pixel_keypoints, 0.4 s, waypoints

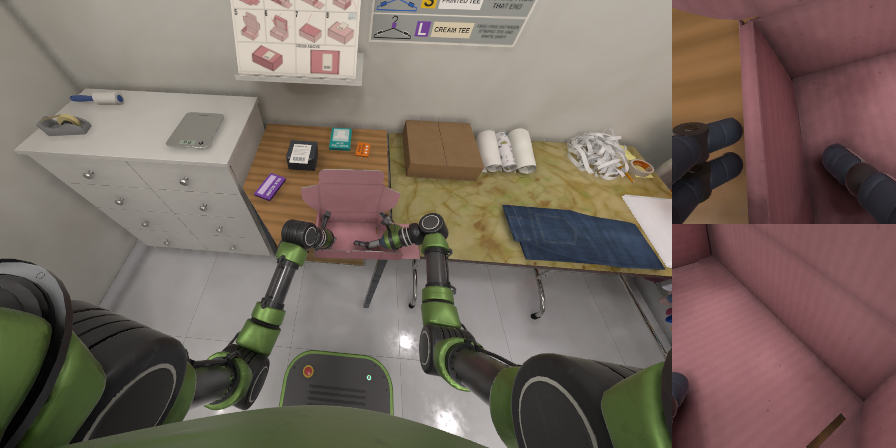R 119 19 914, -60 -21 77, 61 -74 27, 120, tips 0 -68 146, 12 70 146, -12 67 147. L -66 28 904, -15 -11 98, 91 38 18, 48, tips 0 32 145, 12 -33 146, -12 -32 146. Base. Camera 1543, 0 -55 -84

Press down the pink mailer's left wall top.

R556522508521530514541489505t500499500i500497501m500500500 L485504470491509475470499473t500505501i500500499m500500500 B500500500
